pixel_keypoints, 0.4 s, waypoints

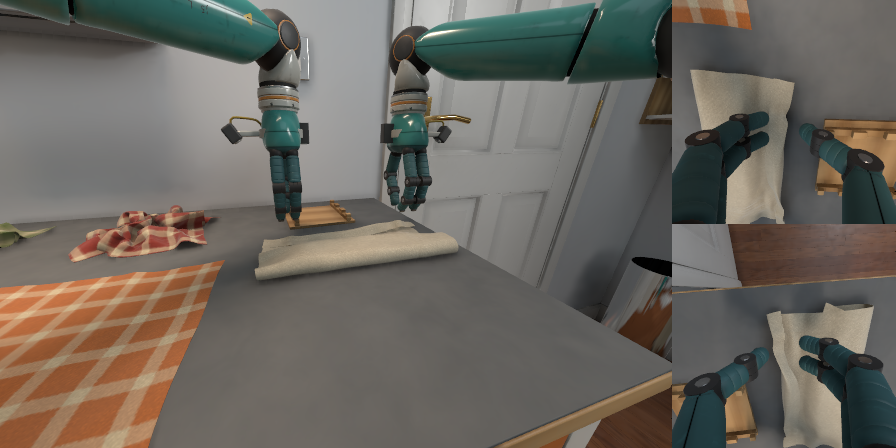R 123 -45 450, 1 95 30, 26 29 -92, 30, tips 0 -24 146, 12 23 146, -12 23 146. L -83 -27 403, 1 95 30, -26 -28 92, 30, tips 0 24 146, 12 -23 146, -12 -23 146. Base. Head -12 20. Camera 353, 0 -94 -34

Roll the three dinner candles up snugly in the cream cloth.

R574345461559447482575457470t500500500i500500500m500500500 L444343452448456480451468467t500500500i500500500m500500500 E501500
